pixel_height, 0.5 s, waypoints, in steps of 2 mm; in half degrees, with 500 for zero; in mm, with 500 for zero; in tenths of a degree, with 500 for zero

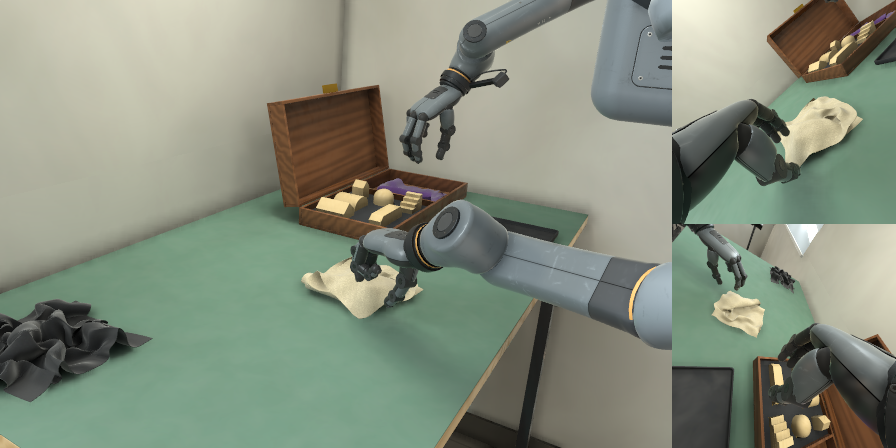R 197 260 1145, 0 100 0, -90 1 -44, 40, tips 17 19 124, 26 75 125, 6 75 125, -13 40 67. L 80 392 806, -22 93 30, 58 37 -73, 45, tips 17 -16 124, 26 -78 125, 6 -77 125, -13 -40 67. Base. Camera 1224, 1 34 94, 100 -4 0

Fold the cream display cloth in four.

R427152482500500500499t500500500i500500500m500500500r500500500 L377285415501500501494t500495500i500502500m500502500r500500500
